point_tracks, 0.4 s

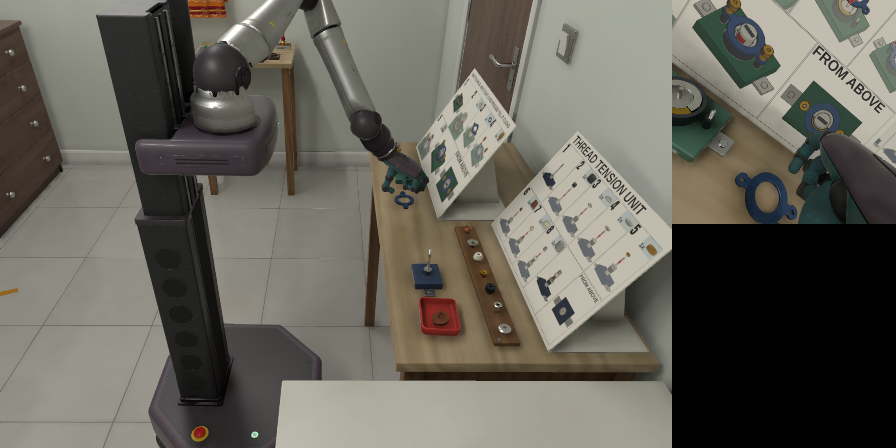R 185 -83 1388, -1 83 56, 100 1 1, 34, tips 15 13 109, 15 80 110, 7 44 74, -10 41 66, -21 39 59. Base. Camera 1563, 1 -82 -57
0: (407.1, 152.5, 1.321)
1: (393.3, 192.4, 1.388)
2: (413.1, 192.6, 1.388)
3: (0.015, 0.013, 0.109)
4: (0.015, 0.080, 0.110)
5: (0.007, 0.044, 0.074)
6: (-0.010, 0.041, 0.066)
7: (-0.021, 0.039, 0.059)
base: (0.000, 0.000, 0.000)

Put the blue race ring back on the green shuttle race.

0: (407.2, 154.1, 1.323)
1: (393.4, 193.8, 1.390)
2: (413.2, 194.0, 1.391)
3: (0.016, 0.013, 0.110)
4: (0.015, 0.080, 0.111)
7: (-0.021, 0.040, 0.059)
